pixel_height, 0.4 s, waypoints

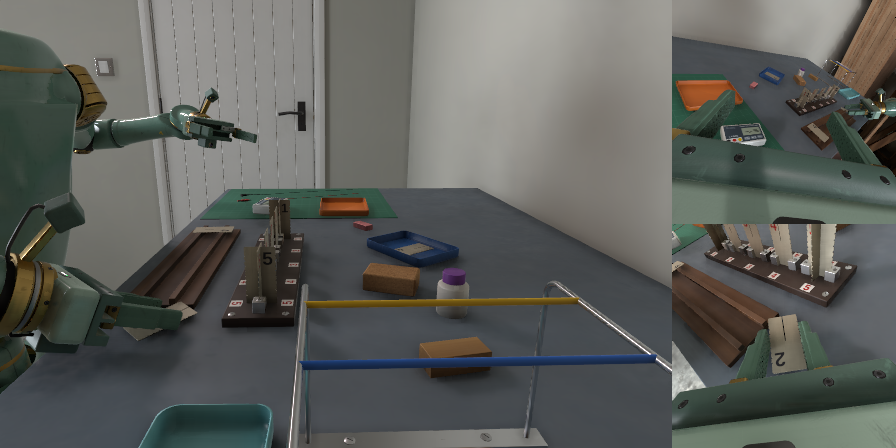R -197 222 440, 59 46 66, 75 -1 -66, 35. L -242 65 1021, 72 11 -68, -66 -16 -73, 110. Camera 237, 0 26 97, 100 0 0

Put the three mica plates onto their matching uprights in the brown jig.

R157303025500500500490 L230134172
